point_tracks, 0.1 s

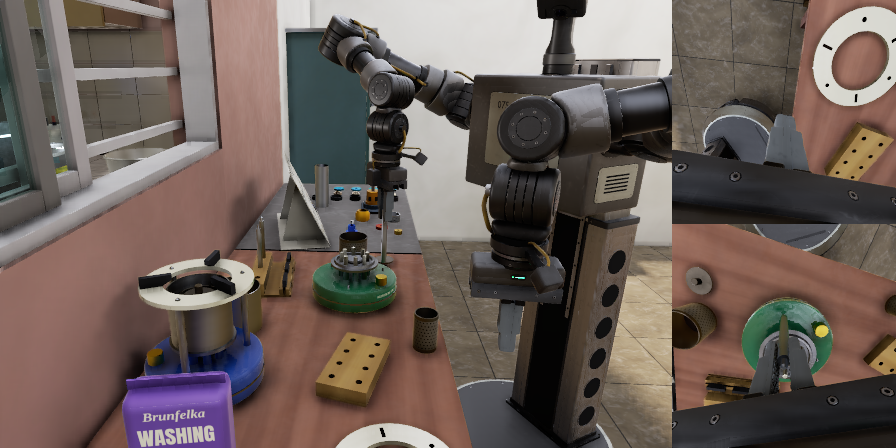R 118 -22 1154, 1 95 31, 42 28 -86, 12. L 235 161 662, 0 95 32, -98 -6 19, 0. Base. Camera 542, 0 -95 -31
0: (385.5, 164.3, 1.116)
1: (380.8, 212.0, 1.168)
2: (387.6, 215.5, 1.140)
10: (515.6, 259.2, 0.624)
11: (498.1, 338.9, 0.664)
12: (513.3, 340.4, 0.660)
base: (0.000, 0.000, 0.000)

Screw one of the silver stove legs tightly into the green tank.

0: (385.5, 165.2, 1.117)
1: (381.1, 213.0, 1.167)
2: (387.2, 216.2, 1.142)
10: (515.7, 259.4, 0.624)
11: (498.1, 339.1, 0.664)
12: (513.3, 340.6, 0.660)
